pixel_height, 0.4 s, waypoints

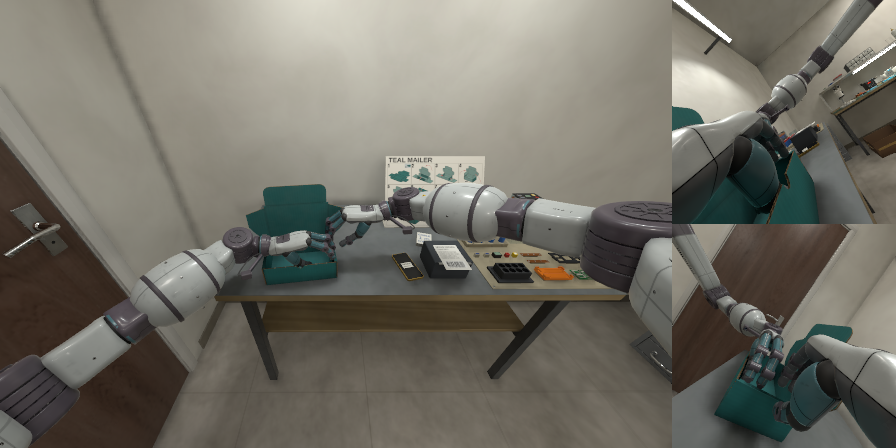R 6 463 590, -55 84 0, -84 -55 -1, 26, tips 21 36 153, 30 81 154, 6 82 154. L -45 497 527, 69 72 12, -71 70 -12, 51, tips 22 -23 153, 30 -93 155, 6 -96 155. Base. Head 0 34. Camera 561, 0 56 83, 100 0 0

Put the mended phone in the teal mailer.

R339239094499500520500t500500500i500500500m500498499 L321266034497499507486t500501500i499514497m501535488 B500500500 E499500
